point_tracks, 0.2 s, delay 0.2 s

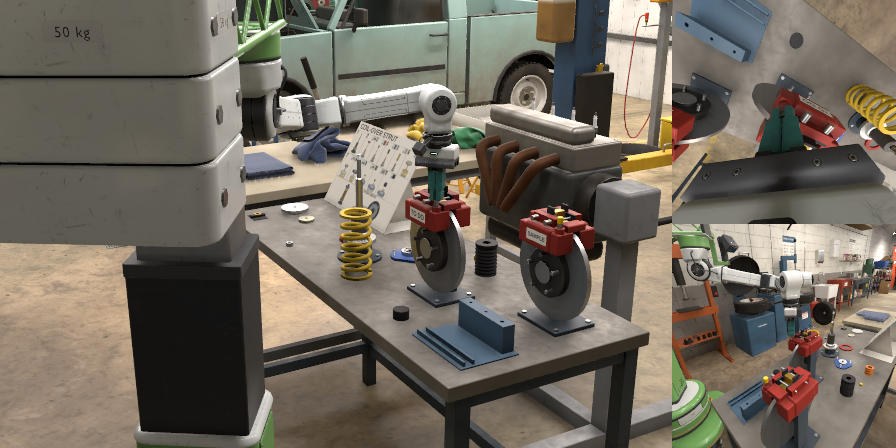R 241 -70 2110, 2 95 32, -92 -11 38, 6. Base. Camera 1665, -2 -95 -32
0: (436.3, 144.9, 2.071)
1: (440.7, 194.2, 2.105)
2: (430.5, 193.2, 2.115)
base: (0.000, 0.000, 0.000)

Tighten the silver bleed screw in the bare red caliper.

0: (436.6, 144.7, 2.071)
1: (436.9, 194.8, 2.100)
2: (434.4, 192.4, 2.118)
